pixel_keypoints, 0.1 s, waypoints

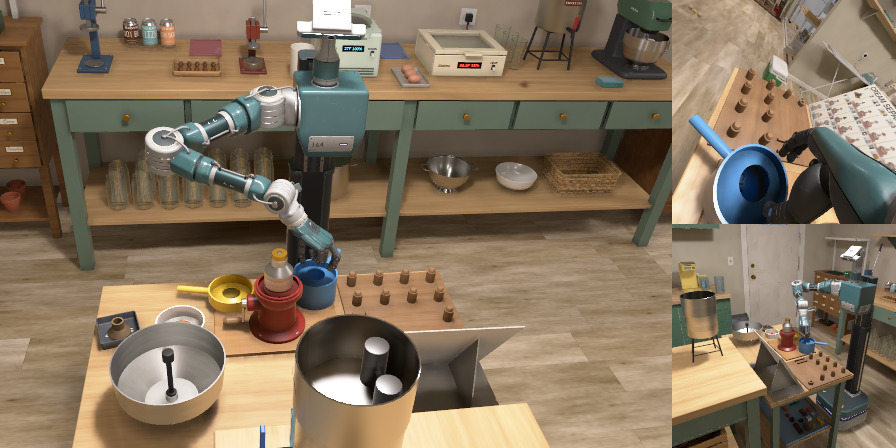R -51 103 1749, -7 83 55, 98 17 -14, 60, tips 15 9 124, 24 84 125, 7 85 125, -10 40 66, -21 39 60. Base. Camera 1209, 8 -83 -56

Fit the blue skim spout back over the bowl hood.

R484503512468556509493560515t500500500i500500500m500500500r500500500l500500500 B500500500
